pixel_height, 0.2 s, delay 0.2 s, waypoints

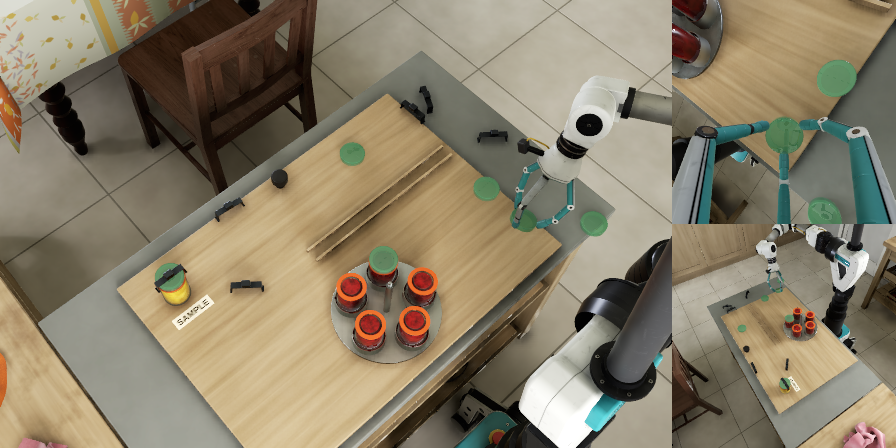R 396 1403 785, -25 94 -22, 70 34 63, 52, tips 0 -32 199, 29 16 199, -29 17 199. Base. Camera 1461, 0 88 48, 100 0 0

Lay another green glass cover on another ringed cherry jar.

R494241096505499494486t500512497i483490495m517490496 B500500500
